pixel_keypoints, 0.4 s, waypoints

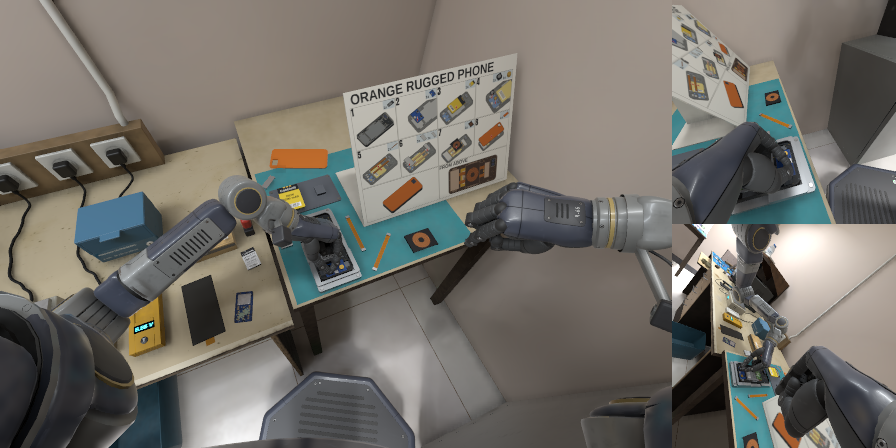R 204 25 443, -37 27 89, -88 -41 -24, 0, tips 21 44 80, 17 48 124, 6 43 74, -10 40 66, -22 39 60. L -15 91 625, 17 83 53, -88 37 -29, 0, tips 15 -42 124, 16 -55 125, 6 -45 63, -10 -43 56, -22 -42 51. Base. Head 6 56. Camera 603, 0 -56 -83

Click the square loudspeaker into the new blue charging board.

R717488500t500500500i500500500m500499500r500500500l500500500 L482493499488567499496562499t501492497i501508497m500500501r500500500l500500500 B500500500 E499500
